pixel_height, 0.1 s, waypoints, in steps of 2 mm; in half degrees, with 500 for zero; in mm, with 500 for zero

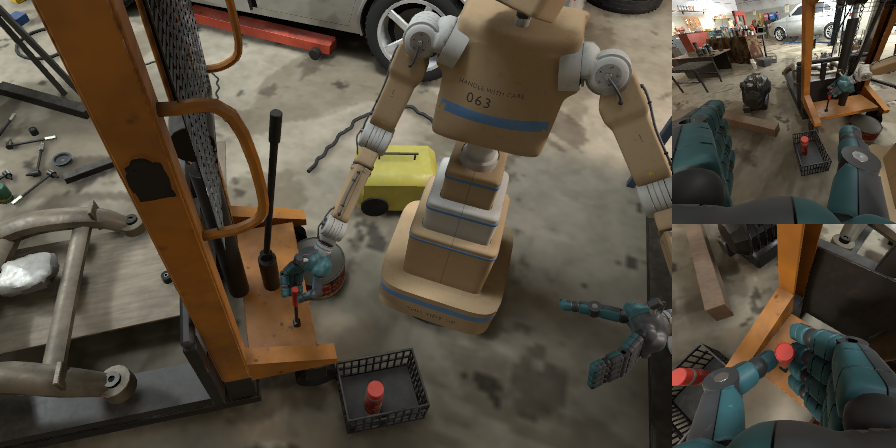R -134 1446 847, -47 73 -49, -72 -1 69, 14, tips 0 -22 178, 43 18 183, 14 18 183, -14 18 183, -43 18 183. L 598 1093 514, -95 30 -6, -4 7 100, 156, tips 0 97 180, 43 -93 183, 14 -93 183, -14 -93 183, -43 -93 183. Camera 1911, 0 78 62, 100 0 0

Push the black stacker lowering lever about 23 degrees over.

R300291232500499499486t500515494i500491497m500491497r500491497l500491497 L583337409500500500500
